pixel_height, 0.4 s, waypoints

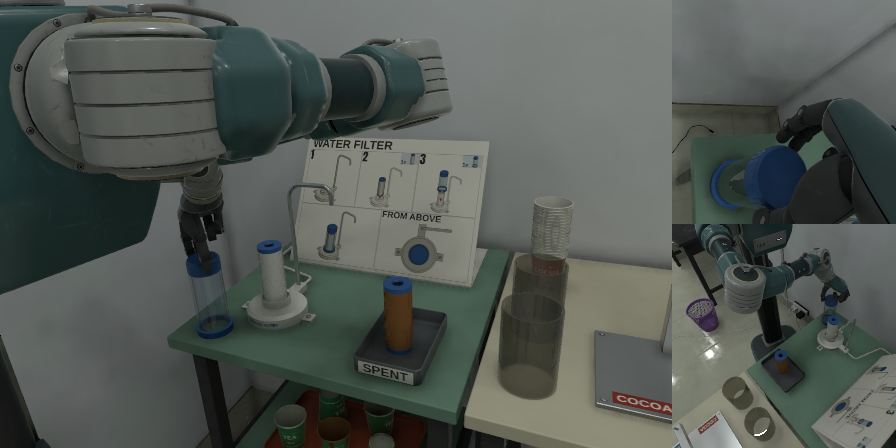R -262 358 782, 6 99 -11, -47 13 87, 64, tips 16 7 125, 24 86 125, 7 86 125, -10 40 66, -21 39 60. Camera 499, -3 37 93, 100 7 0

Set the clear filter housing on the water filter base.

R201259141500500500491t499504500i500495500m500495500r500500500l500500499
